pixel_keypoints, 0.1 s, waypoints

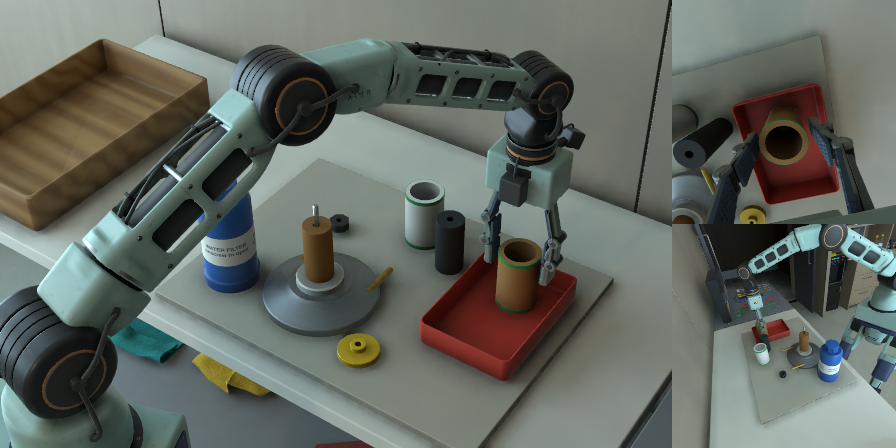R 253 47 1542, 3 77 63, 81 35 -47, 72. Base. Camera 1116, -4 -77 -63

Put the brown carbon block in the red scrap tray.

R689427491653514491712550491 B500500500
